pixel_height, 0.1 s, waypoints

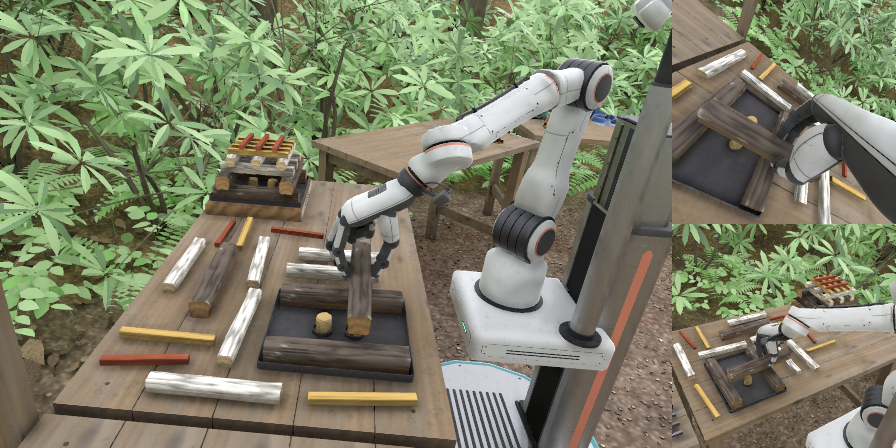R 83 489 841, -1 100 1, -100 -1 6, 34, tips 22 39 176, 34 95 178, 9 95 177, -14 61 80, -31 59 72. Base. Camera 600, 3 42 91, 100 -6 0

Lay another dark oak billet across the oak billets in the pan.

R378277109498500498485t503528491i498485496m500487495r500500500l501500500 B500500500
